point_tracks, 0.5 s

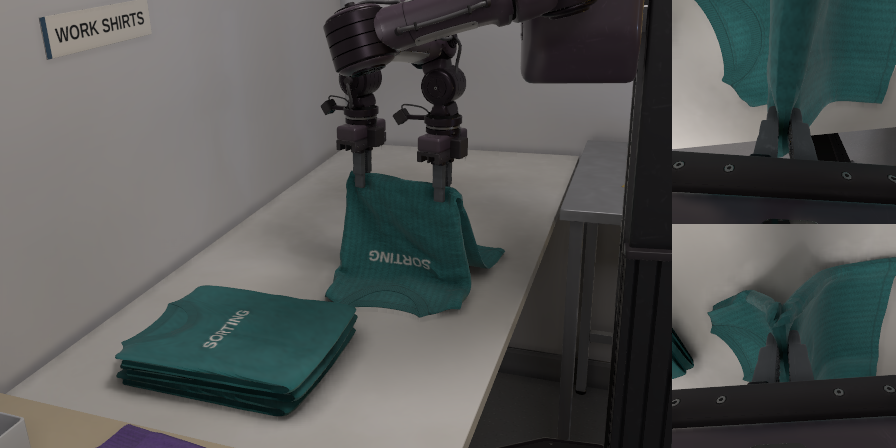R 55 -89 1562, 3 94 33, 60 -28 75, 8. L 202 -57 1456, 3 94 33, 60 -28 75, 9. Base. Camera 687, -6 -93 -37
0: (360.4, 121.6, 1.522)
1: (357.9, 181.1, 1.551)
2: (365.6, 177.8, 1.572)
10: (442.0, 131.4, 1.416)
11: (444.7, 191.3, 1.467)
12: (437.2, 195.2, 1.445)
base: (0.000, 0.000, 0.000)

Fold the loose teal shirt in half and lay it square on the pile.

0: (353.4, 104.1, 1.486)
1: (349.3, 165.3, 1.514)
2: (357.1, 163.2, 1.531)
10: (431.6, 114.4, 1.369)
11: (432.9, 178.1, 1.414)
12: (425.2, 180.6, 1.396)
